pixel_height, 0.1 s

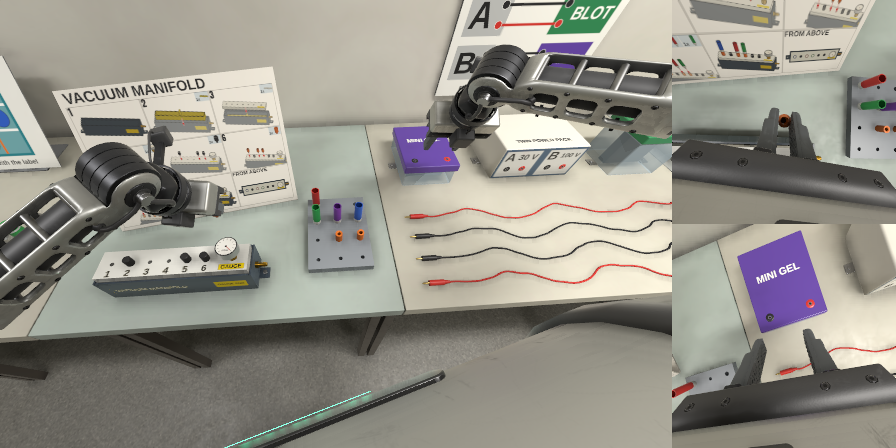R 227 372 482, 2 89 46, 100 0 -4, 50. L -236 400 328, 4 87 50, 100 0 -8, 15. Base. Head -18 54. Camera 537, 0 81 59, 100 0 0

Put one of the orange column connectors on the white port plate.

R441143165 L179209148500484500486 B500500500
